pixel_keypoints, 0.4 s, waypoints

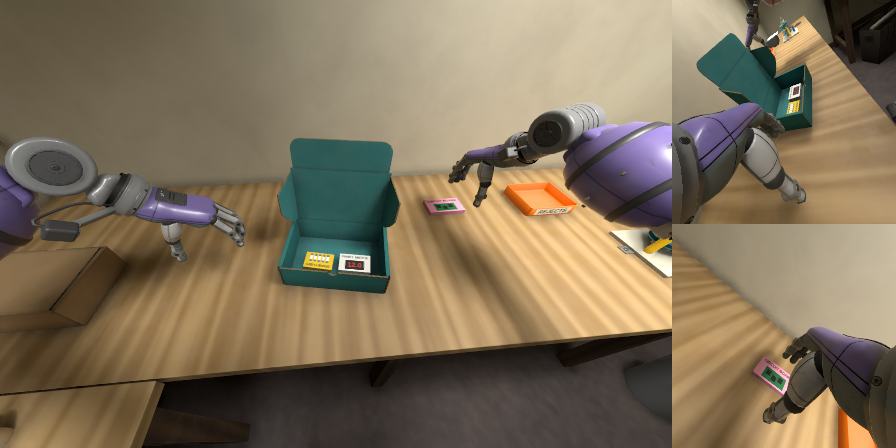R 328 -88 568, -1 70 72, -21 -70 68, 83, tips 15 -2 125, 21 96 126, 4 96 125, -12 96 122. L -242 46 436, 0 69 72, -92 28 -27, 90, tips 15 6 124, 21 -99 125, 4 -99 125, -12 -100 121. Base. Head 0 46. Camera 474, 0 -69 -72

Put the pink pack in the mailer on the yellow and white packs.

R647374627635450619619421600t500500500i500500500m500500500r500500500 L345464501346547503402522499t500500500i501499500m500499499r499500500 B500500500 E500500
